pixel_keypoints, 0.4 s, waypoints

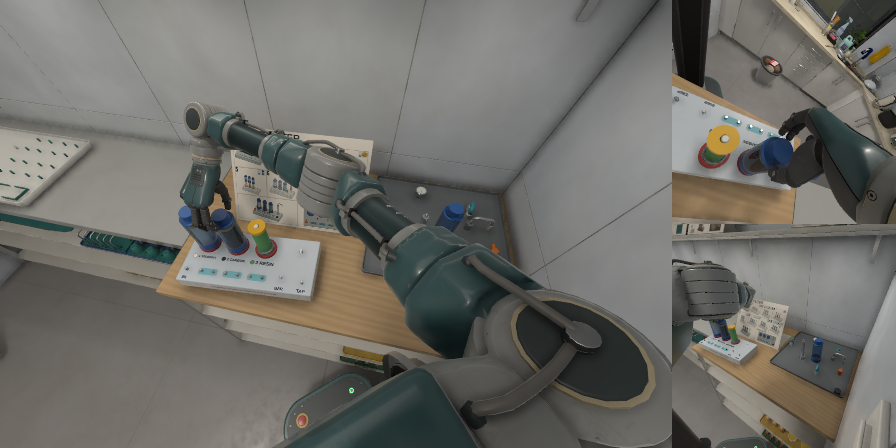R -289 -21 655, 0 56 83, -34 78 -53, 50, tips 15 14 125, 24 80 125, 6 80 125, -10 40 66, -21 39 59. Base. Head -27 56. Camera 738, 0 -56 -83

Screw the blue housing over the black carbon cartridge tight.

R363436500390474492378497509t500511500i500489500m500489500r500500500l500500500 B500500500 E500500
